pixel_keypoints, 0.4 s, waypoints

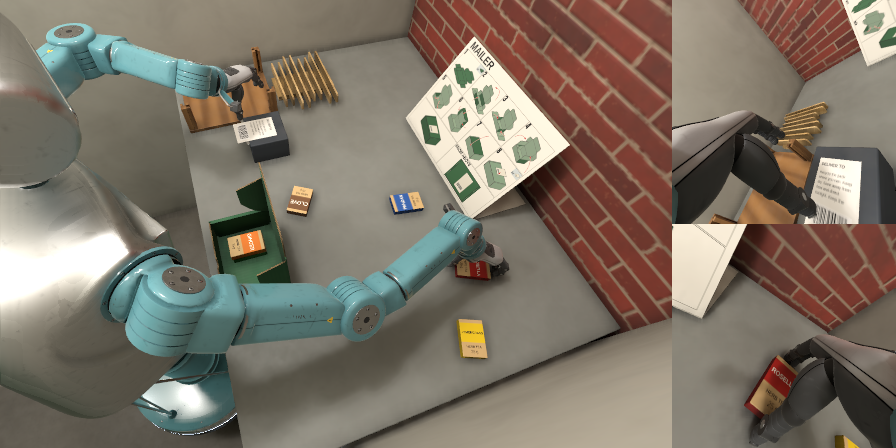R 353 109 904, -5 50 87, 99 11 -1, 96, tips 15 -12 123, 21 106 124, 4 106 125. L -234 -336 951, 5 28 96, -40 88 -24, 96, tips 15 8 124, 21 -103 125, 4 -102 125. Base. Camera 1617, 5 -50 -87

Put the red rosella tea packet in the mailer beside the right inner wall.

R655530500618559500653564500t500518501i500483502m500486500 L399267500402341499424286501t500501500i500500500m500501500
